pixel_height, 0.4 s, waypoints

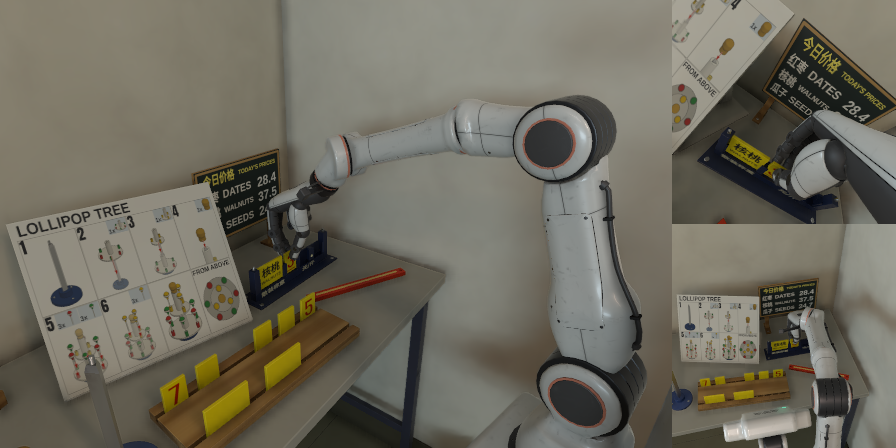R -108 483 913, -3 100 1, -80 -4 59, 1, tips 21 54 176, 34 76 178, 9 77 177, -15 61 80, -31 59 73. Base. Camera 562, 0 41 91, 100 -1 0

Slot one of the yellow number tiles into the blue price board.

R289250079500500500510t500494500i500506500m500506500r500500501l500499501 B500500500
